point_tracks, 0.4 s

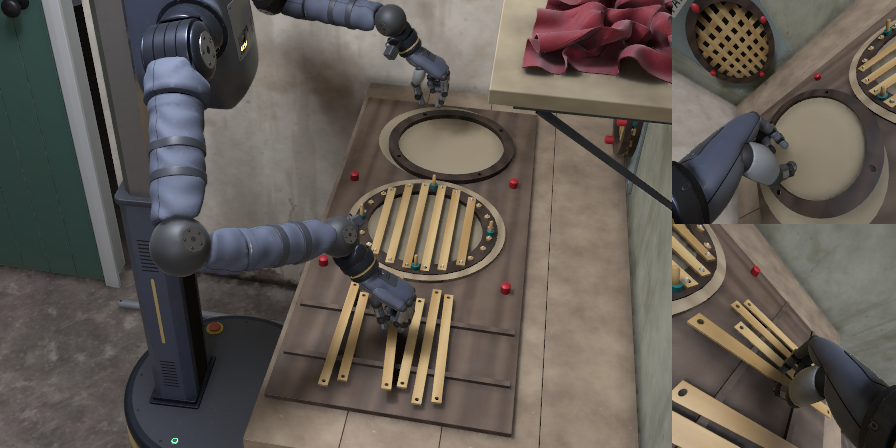R 107 191 1717, -1 85 52, 99 9 -13, 4, tips 15 33 124, 16 61 125, 7 44 67, -10 40 60, -21 40 54. L 225 -292 2185, 1 77 64, -98 -13 17, 12, tips 15 -28 124, 15 -66 126, 6 -44 74, -10 -40 66, -21 -39 60. Base. Camera 1285, -1 -77 -63
0: (395.0, 271.9, 1.655)
1: (385.6, 324.1, 1.719)
2: (398.5, 325.5, 1.716)
3: (0.015, 0.033, 0.124)
4: (0.016, 0.061, 0.125)
5: (0.007, 0.044, 0.067)
6: (-0.010, 0.040, 0.060)
7: (-0.021, 0.040, 0.054)
10: (432.2, 56.2, 2.109)
11: (422.5, 100.1, 2.188)
12: (435.8, 101.5, 2.183)
13: (0.015, -0.028, 0.124)
14: (0.015, -0.066, 0.126)
15: (0.006, -0.044, 0.074)
16: (-0.010, -0.040, 0.066)
17: (-0.021, -0.039, 0.060)
base: (0.000, 0.000, 0.000)

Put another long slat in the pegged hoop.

0: (397.8, 248.3, 1.653)
1: (390.1, 302.1, 1.715)
2: (400.8, 302.3, 1.715)
3: (0.016, 0.045, 0.121)
4: (0.017, 0.050, 0.122)
5: (0.007, 0.044, 0.064)
6: (-0.010, 0.042, 0.057)
7: (-0.021, 0.041, 0.052)
10: (432.1, 56.1, 2.109)
11: (422.5, 100.0, 2.188)
12: (435.7, 101.4, 2.183)
16: (-0.010, -0.041, 0.066)
17: (-0.021, -0.039, 0.059)
